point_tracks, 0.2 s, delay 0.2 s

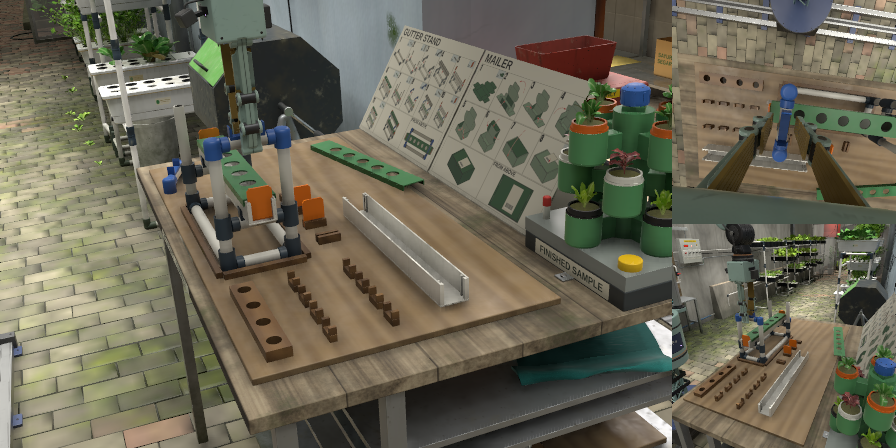R -149 -149 1319, 8 91 40, -35 -35 87, 44. Base. Camera 628, -7 -92 -39
0: (236.2, 61.9, 1.271)
1: (250.4, 138.4, 1.291)
2: (241.0, 128.8, 1.347)
base: (0.000, 0.000, 0.000)

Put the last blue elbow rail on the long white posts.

0: (234.6, 51.2, 1.265)
1: (249.0, 128.2, 1.285)
2: (239.6, 119.0, 1.341)
